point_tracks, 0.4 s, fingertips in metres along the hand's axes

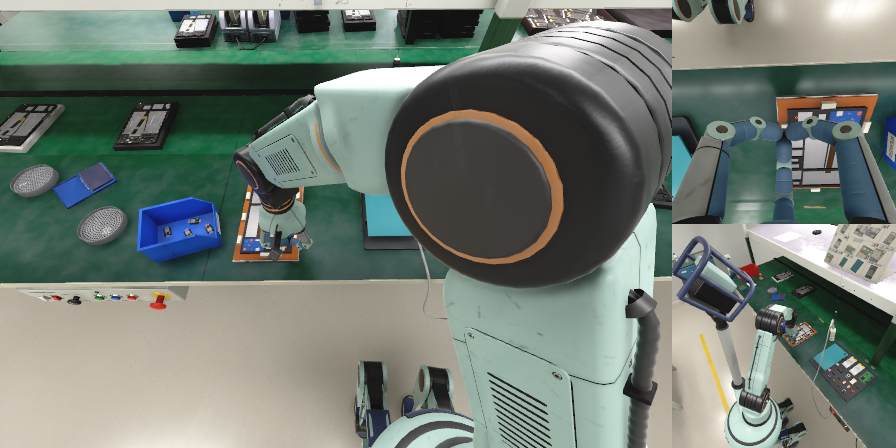R -105 39 632, 0 53 85, -85 -44 28, 6, tips 0 -11 133, 10 5 133, -10 6 133. Base. Head 5 58. Camera 636, 0 -53 -85
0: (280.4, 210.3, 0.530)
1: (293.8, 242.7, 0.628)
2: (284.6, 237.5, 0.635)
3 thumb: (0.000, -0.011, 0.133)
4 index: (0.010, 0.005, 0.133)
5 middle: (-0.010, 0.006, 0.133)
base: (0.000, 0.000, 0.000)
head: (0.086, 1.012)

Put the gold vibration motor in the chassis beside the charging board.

0: (255.4, 216.5, 0.575)
1: (270.4, 244.9, 0.674)
2: (263.8, 241.4, 0.679)
3 thumb: (0.000, -0.008, 0.131)
4 index: (0.005, 0.003, 0.130)
5 middle: (-0.005, 0.003, 0.130)
